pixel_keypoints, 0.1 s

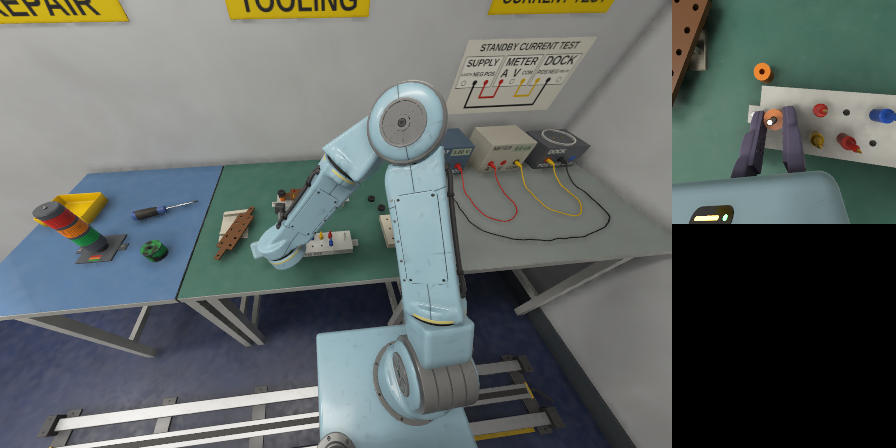R -160 52 666, -24 3 97, 93 -27 24, 18. Base. Camera 585, 0 -64 -77

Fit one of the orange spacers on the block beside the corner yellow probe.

R446529503441527504451523500 B500500500
